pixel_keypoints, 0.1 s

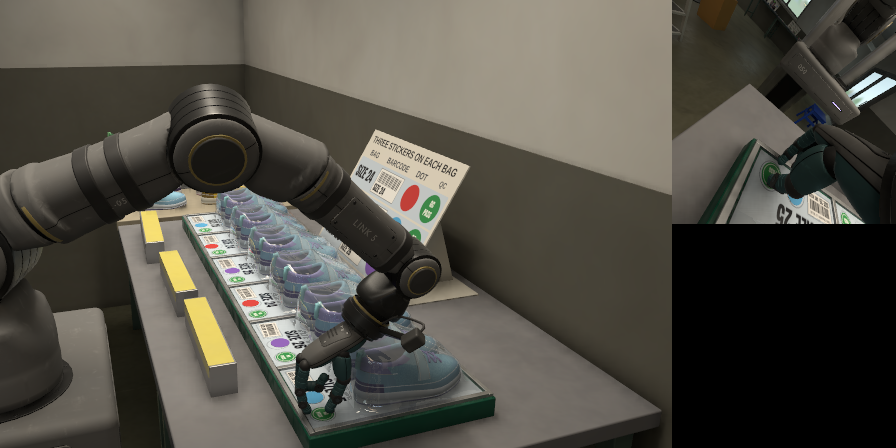R -20 236 876, -5 95 29, -99 -1 -16, 6, tips 12 28 105, 12 57 106, 5 37 63. Base. Camera 505, 1 -95 -30

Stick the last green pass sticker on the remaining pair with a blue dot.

R489645500496769501472770500t499500500i498511500m500500500 B500500500
